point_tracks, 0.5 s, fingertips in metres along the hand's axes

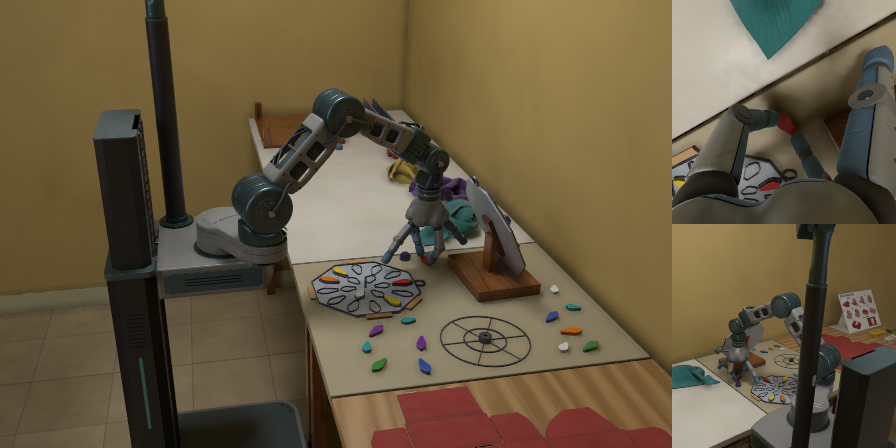R 232 77 1889, 0 91 42, 46 37 -81, 28, tips 0 -20 157, 119 0 143, 0 27 157, -119 0 142. Base. Camera 884, 0 -91 -42
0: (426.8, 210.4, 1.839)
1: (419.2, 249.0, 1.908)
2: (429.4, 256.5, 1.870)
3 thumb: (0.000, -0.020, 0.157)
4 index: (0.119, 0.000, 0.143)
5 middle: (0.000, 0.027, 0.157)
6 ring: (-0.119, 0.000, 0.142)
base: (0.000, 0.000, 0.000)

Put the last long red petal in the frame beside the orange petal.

0: (402.4, 202.3, 1.781)
1: (393.5, 244.2, 1.840)
2: (404.2, 248.3, 1.821)
3 thumb: (0.000, -0.013, 0.155)
4 index: (0.106, 0.000, 0.152)
5 middle: (0.000, 0.017, 0.153)
6 ring: (-0.106, 0.000, 0.151)
